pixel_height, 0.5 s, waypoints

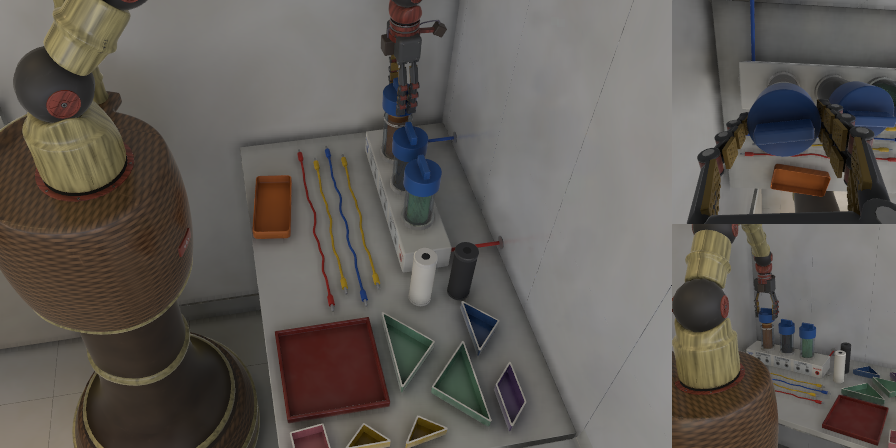R 145 1016 1287, 1 100 0, 27 0 -96, 78. Camera 1273, 0 75 66, 100 0 0

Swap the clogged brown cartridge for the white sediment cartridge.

R373106281500518501490
